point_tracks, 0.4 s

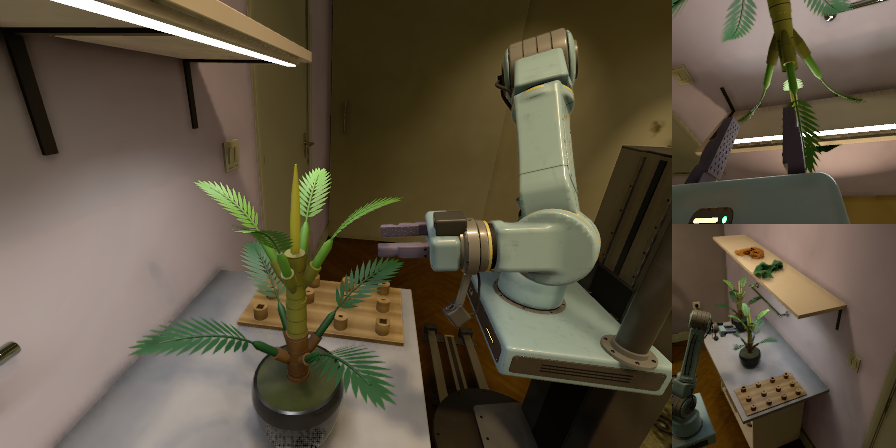R 68 32 414, -98 4 22, -19 39 -90, 51. Base. Camera 1313, 3 -92 -38
0: (485.3, 245.1, 0.388)
1: (387.6, 235.8, 0.446)
2: (385.6, 260.6, 0.382)
base: (0.000, 0.000, 0.000)

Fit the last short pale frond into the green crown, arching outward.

0: (541.2, 228.1, 0.422)
1: (443.9, 221.8, 0.481)
2: (450.5, 242.4, 0.417)
